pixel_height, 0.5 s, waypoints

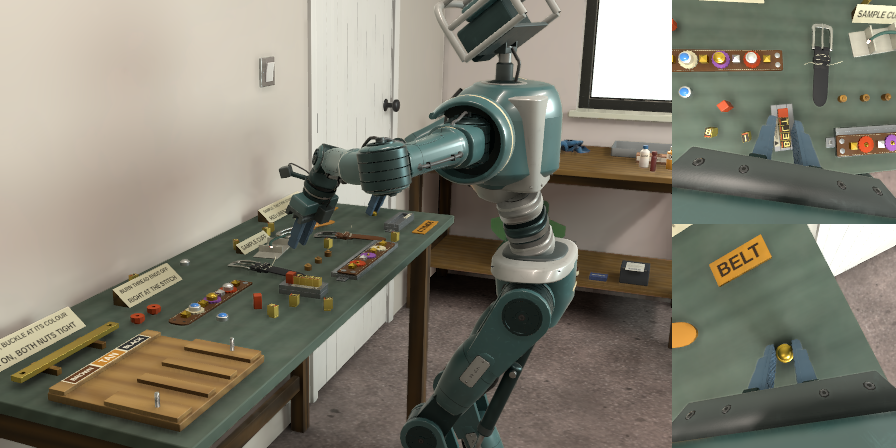R 113 614 2375, -34 91 23, 59 2 80, 23. L -82 508 1699, -34 90 27, 61 0 79, 23. Base. Camera 632, 0 27 96, 100 0 0

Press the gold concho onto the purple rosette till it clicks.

R372191083500478500477 L297239125
